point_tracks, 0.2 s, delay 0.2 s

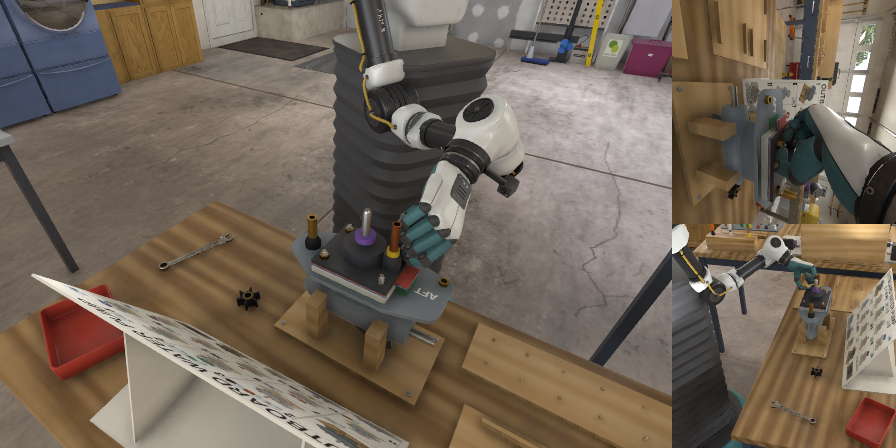R 91 38 548, -72 55 42, 1 61 -79, 3, tips 18 34 107, 18 60 108, 7 43 74, -10 40 66, -22 39 60. Base. Camera 562, 1 -79 -61
0: (467.9, 202.0, 0.498)
1: (395.7, 243.6, 0.557)
2: (398.0, 254.2, 0.539)
3: (0.018, 0.034, 0.107)
4: (0.018, 0.060, 0.108)
5: (0.007, 0.043, 0.074)
6: (-0.010, 0.040, 0.066)
7: (-0.022, 0.039, 0.060)
base: (0.000, 0.000, 0.000)

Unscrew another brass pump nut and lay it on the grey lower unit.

0: (463.4, 196.1, 0.512)
1: (394.9, 245.6, 0.555)
2: (399.6, 254.5, 0.540)
3: (0.018, 0.036, 0.104)
4: (0.019, 0.055, 0.105)
5: (0.006, 0.043, 0.073)
6: (-0.010, 0.040, 0.065)
7: (-0.021, 0.039, 0.059)
